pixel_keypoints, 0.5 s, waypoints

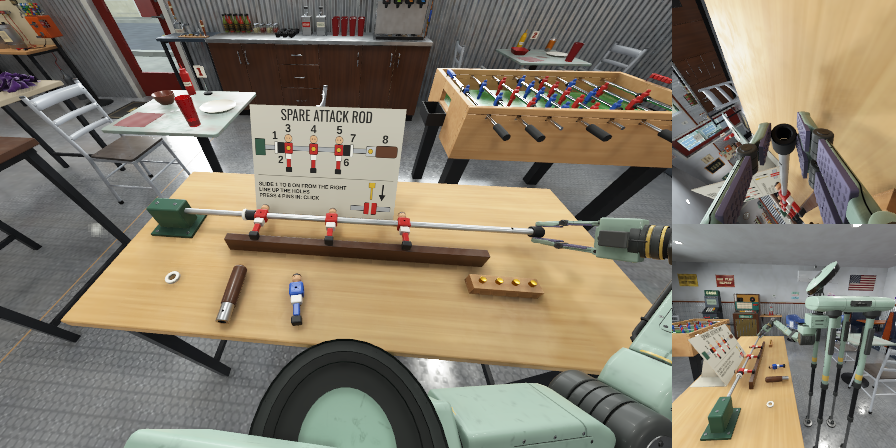R 524 22 561, -46 -8 88, -7 100 5, 28. Base. Camera 494, 0 -68 -74

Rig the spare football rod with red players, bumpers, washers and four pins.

R770519505699498504696522503 B500500500
